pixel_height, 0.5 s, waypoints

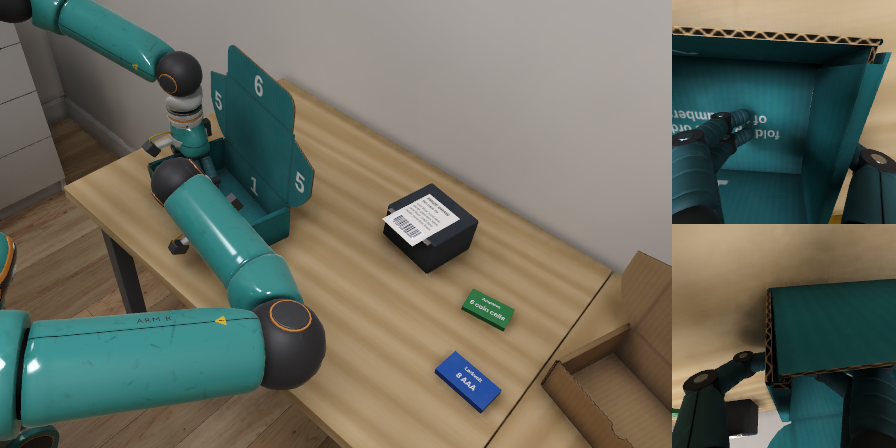R -99 748 669, 31 89 34, -62 -9 78, 15, tips 0 -16 129, 12 18 129, -12 16 131. L -207 752 822, 2 100 -2, -60 3 80, 72, tips 0 46 145, 12 -44 145, -12 -42 144. Base. Camera 768, 6 71 70, 100 -8 0

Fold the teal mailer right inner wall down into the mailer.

R243244024499501499485t500512492i500493498m500484492 L194187006502500502497t500497499i500500502m500501500 B500500500
